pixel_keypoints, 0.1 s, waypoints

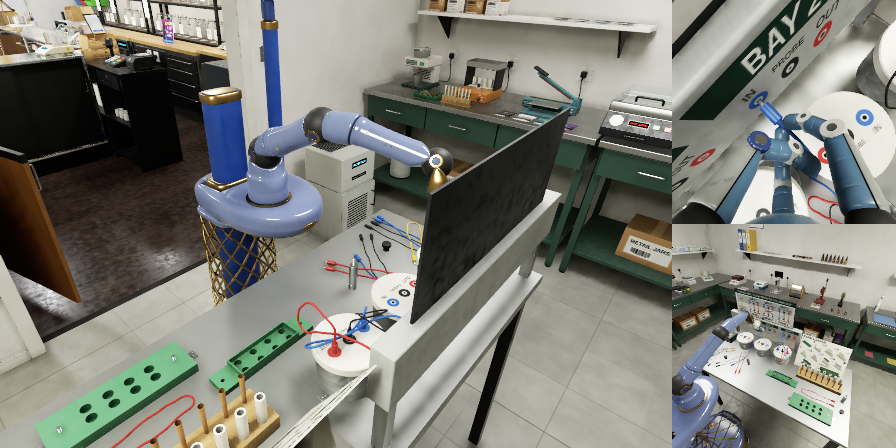R 271 105 981, 12 99 -5, -85 13 51, 15, tips 0 28 102, 8 3 143, -9 3 143. Base. Camera 794, 2 -86 -51

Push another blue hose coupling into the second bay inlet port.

R606491501619565503610566495t500500500i486498493m514497493 B500500500
